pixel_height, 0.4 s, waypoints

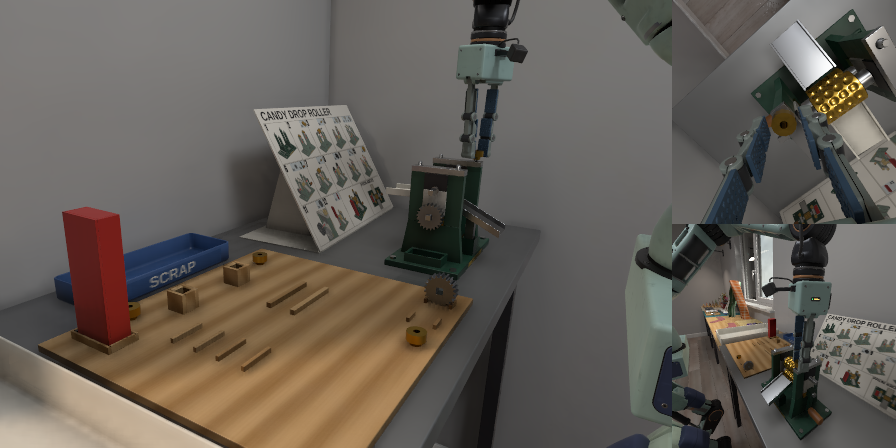R 276 103 928, 0 100 -1, -80 -1 -60, 35. Base. Camera 312, 1 28 96, 100 -3 0

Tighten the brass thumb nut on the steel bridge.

R476146208500453500501 B500500500
